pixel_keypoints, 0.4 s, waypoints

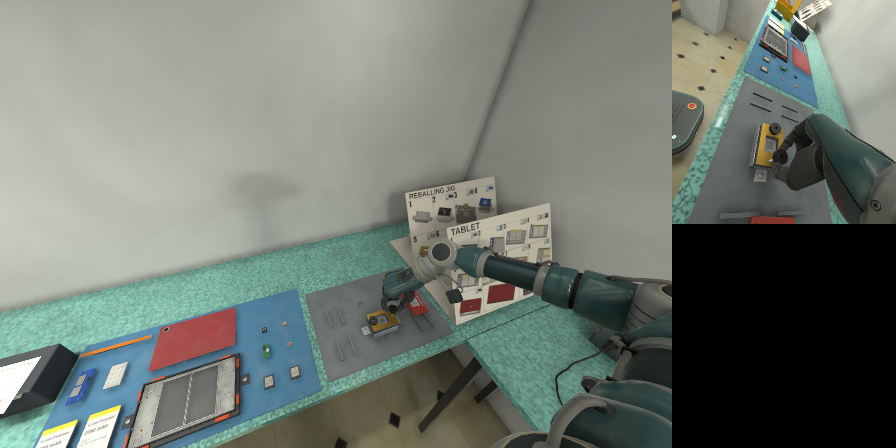R 165 241 644, -1 81 58, -100 0 -1, 10, tips 15 30 124, 16 65 125, 7 45 63, -10 42 56, -22 42 51. Base. Camera 652, 0 -80 -60

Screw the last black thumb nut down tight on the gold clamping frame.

R563584500559625502552626498t501510497i501490497m500500500r499500500l500500500 B500500500
